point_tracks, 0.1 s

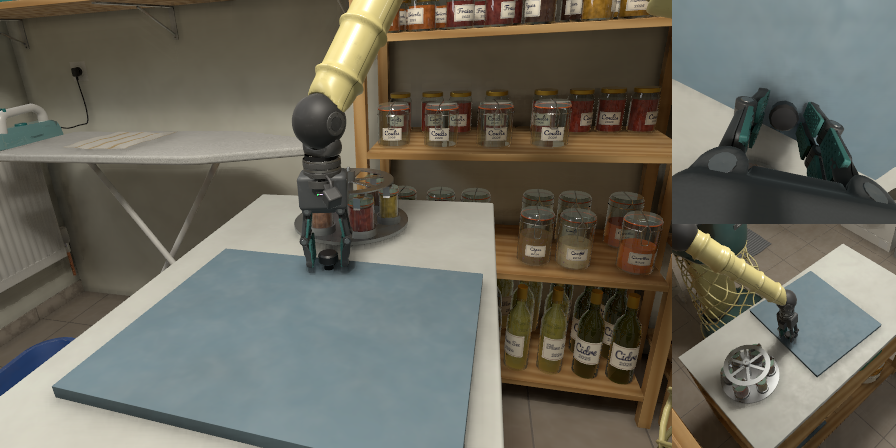R -14 50 849, 6 93 37, -100 2 9, 47. Base. Camera 410, -6 -93 -37
0: (322.5, 186.7, 0.804)
1: (345.8, 250.9, 0.846)
2: (308.1, 251.6, 0.852)
base: (0.000, 0.000, 0.000)

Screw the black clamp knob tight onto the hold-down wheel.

0: (322.5, 186.7, 0.804)
1: (339.4, 251.0, 0.847)
2: (314.5, 251.5, 0.851)
